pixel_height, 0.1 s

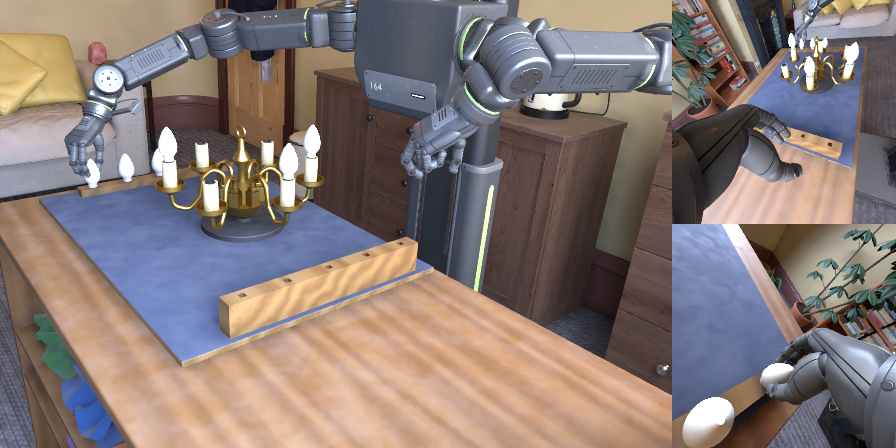R -529 453 1284, 0 100 0, -38 0 -92, 25, tips 13 19 105, 20 56 105, 5 57 105, -8 34 54, -18 33 49. L 159 272 848, 17 90 40, 99 -14 -9, 37, tips 12 -14 105, 20 -64 106, 5 -64 106, -9 -34 55, -18 -33 50. Base. Camera 521, 2 40 92, 100 -4 0

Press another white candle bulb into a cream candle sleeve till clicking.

R089165077500500500485t502519495i499490498m500490497r500500498l501500498 L435166249500500500500t500500500r500500499l500500500 B500500500
